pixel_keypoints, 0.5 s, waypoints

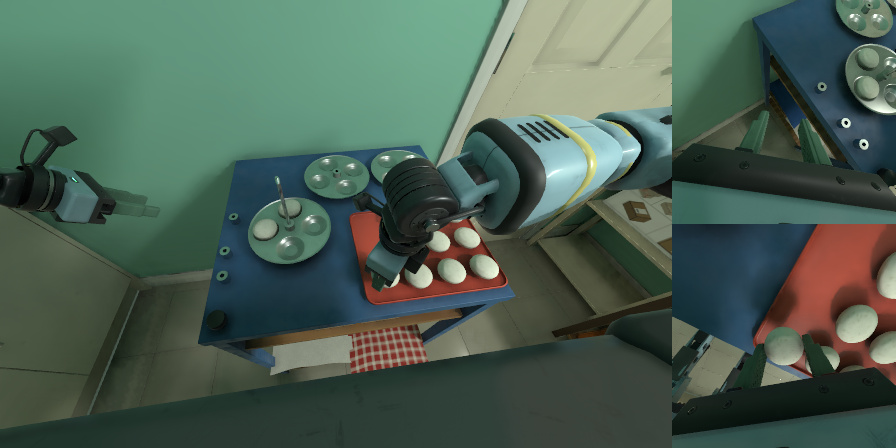R 96 95 432, 0 61 80, 61 -63 48, 50. L -390 -38 457, 36 11 93, 80 48 -36, 42. Base. Camera 1249, 0 -61 -79

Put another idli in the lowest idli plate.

R502471465491553477511517471 L221450501 B500500500
